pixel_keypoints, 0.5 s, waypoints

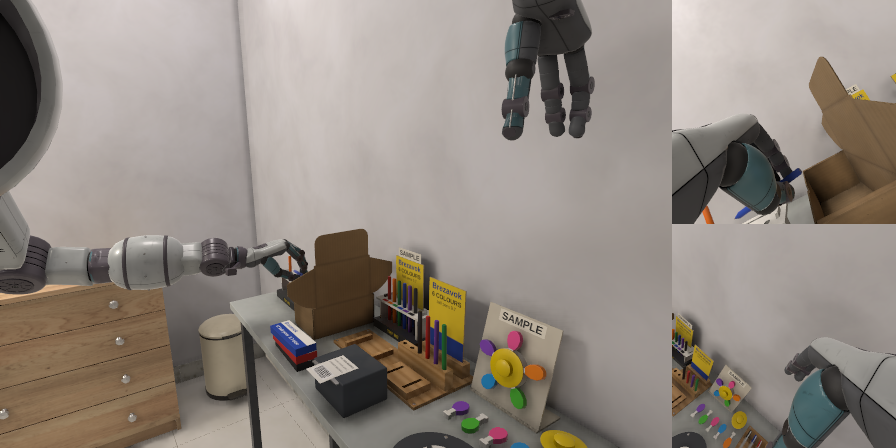R 253 -123 496, 4 98 21, 76 -17 63, 119, tips 21 -14 152, 30 130 154, 6 130 155. L -109 148 1204, 68 64 36, -62 76 -20, 5, tips 21 -46 153, 29 -70 155, 6 -72 154. Base. Camera 542, -4 -98 -21

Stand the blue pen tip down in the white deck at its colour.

R710192500 L432520520466549513468542516t501490497i500507497m500503499 B500500500
